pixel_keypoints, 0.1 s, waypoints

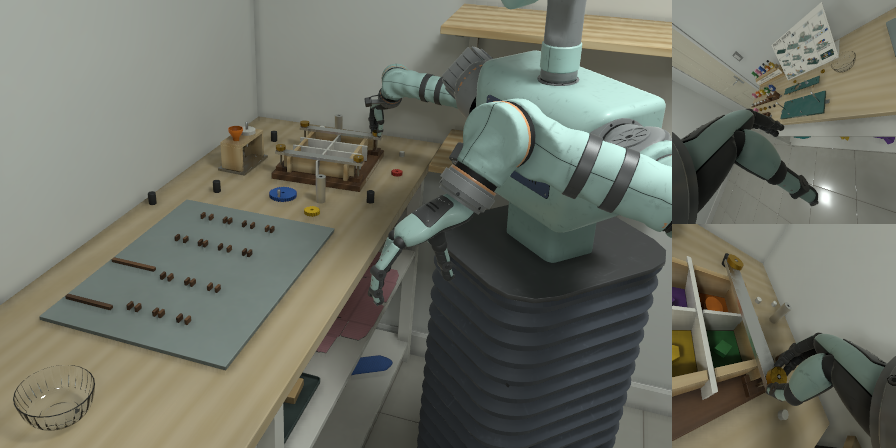R 117 -263 2041, -2 88 48, -27 -47 84, 19, tips 12 23 104, 20 55 105, 5 54 105. L 91 69 852, -2 88 48, 90 -19 38, 81, tips 13 10 103, 18 -89 104, 3 -90 105. Base. Camera 828, 2 -88 -48

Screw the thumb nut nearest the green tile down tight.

R542300500541363503539358497t503526490i498486495m500487495 L583450500611572500538600500 B500500500
